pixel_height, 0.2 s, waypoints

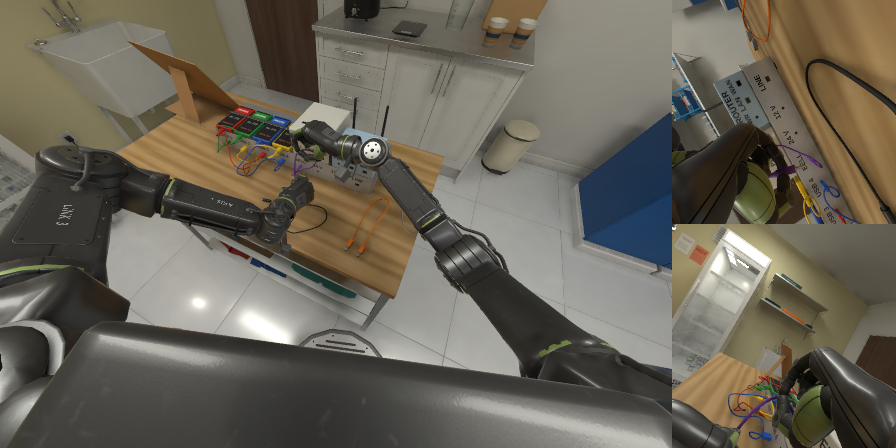R -104 402 497, -67 69 27, -56 -71 44, 0, tips 18 38 107, 20 51 109, 7 45 63, -10 44 55, -22 42 51. L -130 508 468, -44 33 84, -90 -12 -42, 0, tips 16 -37 105, 19 -54 107, 6 -45 63, -10 -42 57, -22 -42 51. Base. Head 7 57. Camera 603, 0 84 54, 100 0 0

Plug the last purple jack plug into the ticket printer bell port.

R296150201t500508495i501492493m500499502r500499500l500499500 L292185095t504481488i504519486m500500500r500499499l500500500
